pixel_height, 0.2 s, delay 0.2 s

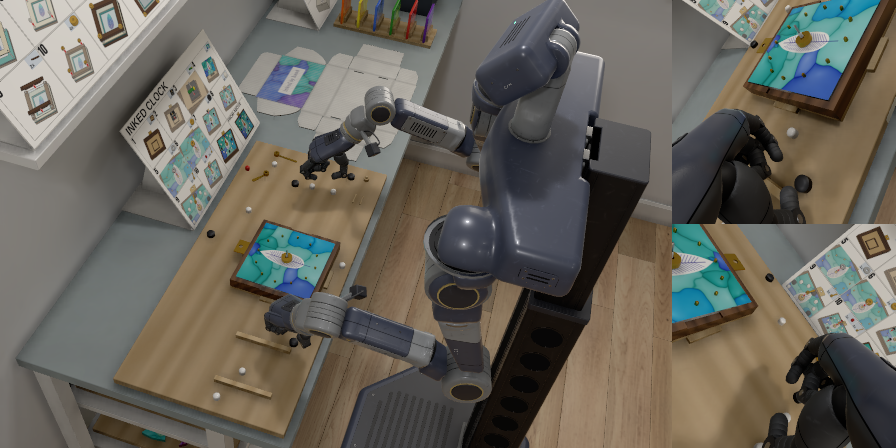R 46 1228 1256, -1 100 0, -99 -1 -13, 19, tips 17 23 106, 17 71 108, 6 43 74, -10 40 66, -21 39 60. L -10 1274 849, 0 100 0, 61 0 -79, 15, tips 17 -26 107, 17 -68 108, 6 -43 74, -10 -40 66, -21 -39 60. Base. Camera 1330, 5 74 67, 100 -6 0

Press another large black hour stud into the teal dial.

R324179094500503499500t500500500i500500500m500500500r500500500l500500500 L292333056500500500499t500500499i500500500m500500500r500500500l500500500 B500500500
